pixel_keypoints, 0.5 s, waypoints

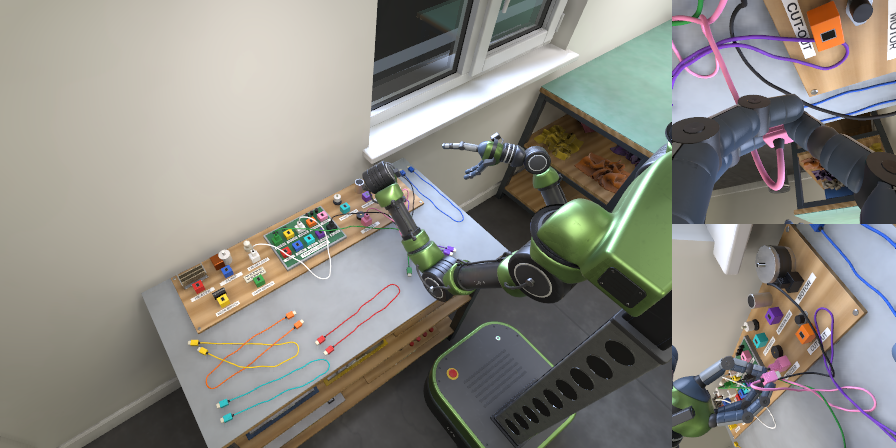R 404 -210 1373, -69 10 72, 64 54 54, 126, tips 0 -75 145, 12 74 146, -12 74 146. L 210 -99 1399, 44 42 80, -13 -85 51, 0, tips 0 8 144, 12 2 143, -12 -16 147. Base. Camera 1995, -2 -61 -79

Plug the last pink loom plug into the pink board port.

R655391501t500500500i500500500m500499500 L550427501t500489495i500504498m500523489 B500539500
